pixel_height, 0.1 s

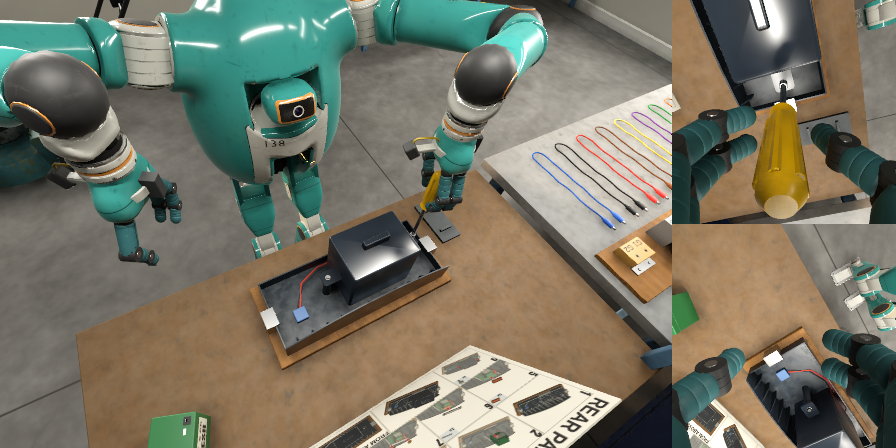R -235 434 260, 0 100 0, 4 0 100, 55, tips 0 -37 146, 12 35 147, -12 35 147. L 207 473 394, 1 100 0, -17 0 99, 39, tips 0 28 146, 12 -28 146, -12 -27 147. Base. Camera 742, 5 83 55, 100 -6 0

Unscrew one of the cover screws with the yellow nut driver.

R158234308500500500501t500500500i500500500m500500500 L431191269500500500492t500495499i500503500m500504499 B500500500
